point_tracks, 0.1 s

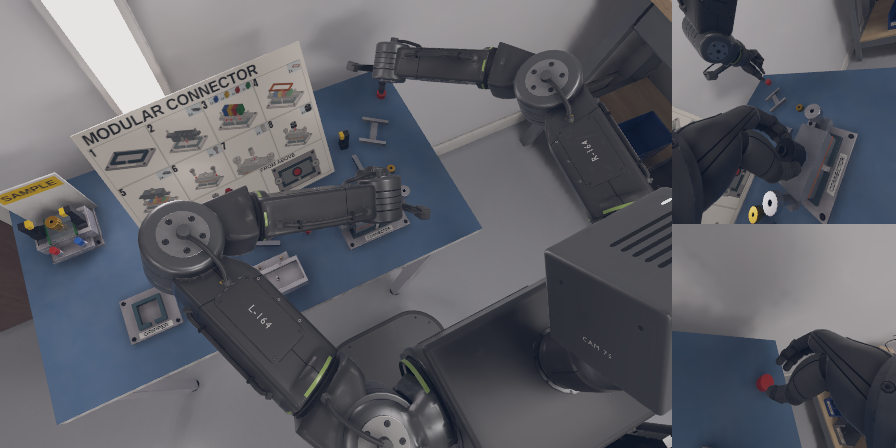R 116 -341 1006, -4 35 93, 29 -89 35, 29, tips 13 19 105, 20 60 106, 6 60 105, -8 34 55, -18 33 50. L 80 -49 833, -4 43 90, -9 90 -43, 29, tips 13 -18 104, 20 -59 105, 5 -60 105, -8 -35 47, -18 -35 43. Base. Camera 1711, 4 -35 -94
0: (391.3, 45.0, 0.894)
1: (380.4, 90.1, 0.997)
2: (385.5, 74.6, 1.014)
3: (0.013, 0.019, 0.105)
4: (0.020, 0.060, 0.106)
5: (0.006, 0.060, 0.105)
6: (-0.008, 0.034, 0.055)
7: (-0.018, 0.033, 0.050)
10: (383.9, 165.3, 0.725)
11: (374.5, 209.2, 0.823)
12: (375.6, 188.0, 0.844)
13: (0.013, -0.018, 0.104)
14: (0.020, -0.059, 0.105)
15: (0.005, -0.060, 0.105)
16: (-0.008, -0.035, 0.047)
17: (-0.018, -0.035, 0.043)
base: (0.000, 0.000, 0.000)

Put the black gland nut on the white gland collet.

0: (391.3, 44.9, 0.894)
1: (380.4, 90.1, 0.997)
2: (385.5, 74.6, 1.014)
10: (383.3, 172.3, 0.724)
11: (374.4, 207.9, 0.830)
12: (375.4, 192.4, 0.842)
13: (0.013, -0.032, 0.101)
14: (0.019, -0.053, 0.104)
15: (0.005, -0.053, 0.103)
16: (-0.008, -0.036, 0.047)
17: (-0.018, -0.035, 0.042)
